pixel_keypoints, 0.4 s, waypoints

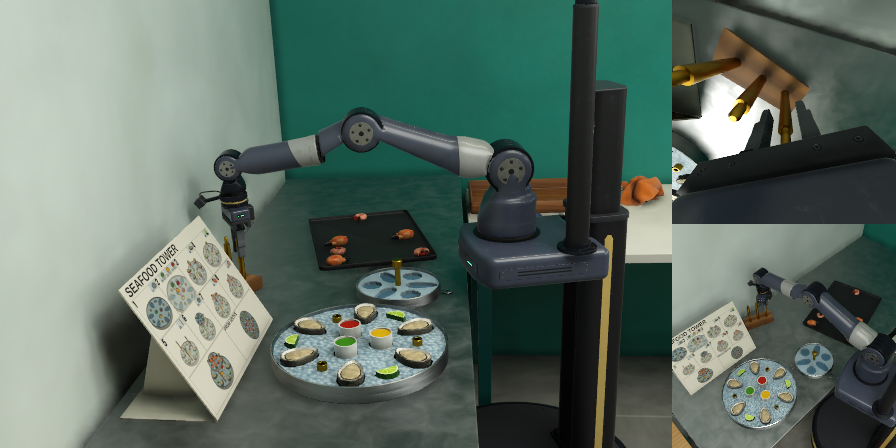R -247 66 1903, 7 95 32, -38 -27 89, 35. Base. Camera 761, -7 -95 -32

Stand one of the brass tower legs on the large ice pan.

R399476502405545508403540495 B500500500
